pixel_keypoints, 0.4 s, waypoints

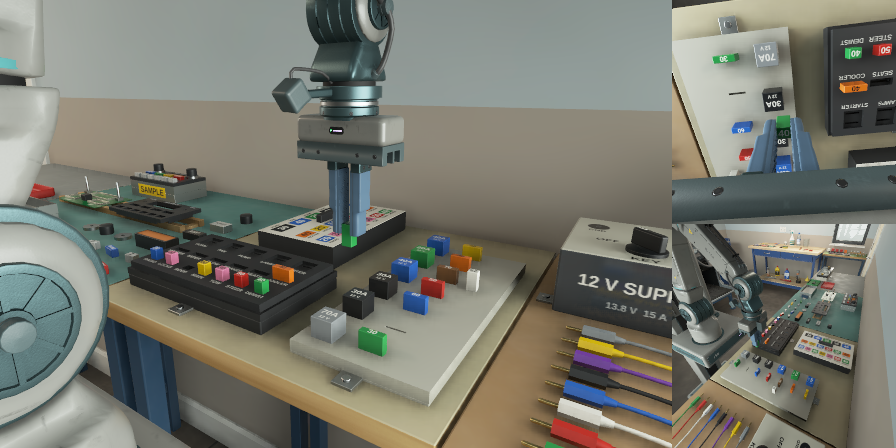R 15 -1 527, 1 96 29, -82 -16 56, 13. Base. Camera 275, 0 -96 -29

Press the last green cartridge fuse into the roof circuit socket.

R475319524486477537470476506 B500500500
